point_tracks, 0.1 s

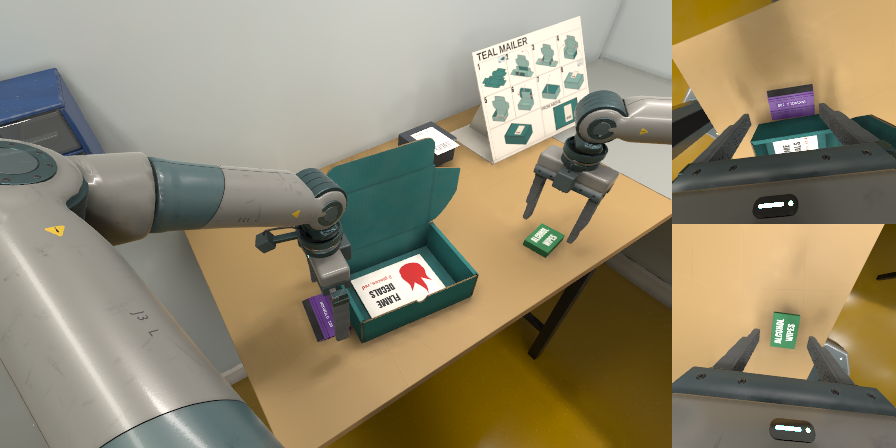R 464 0 853, 6 70 71, 65 51 -56, 89. L -13 148 739, 6 71 70, -35 -64 68, 128. Base. Camera 692, -6 -71 -71
0: (569.3, 179.8, 0.768)
1: (526.0, 210.6, 0.884)
2: (574.1, 236.6, 0.822)
10: (322.6, 260.9, 0.654)
11: (315.2, 273.1, 0.789)
12: (342.2, 334.7, 0.689)
base: (0.000, 0.000, 0.000)

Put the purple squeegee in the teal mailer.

0: (562.5, 193.0, 0.793)
1: (522.2, 221.9, 0.908)
2: (567.5, 246.7, 0.848)
10: (322.1, 271.7, 0.689)
11: (315.1, 281.6, 0.823)
12: (340.9, 341.5, 0.723)
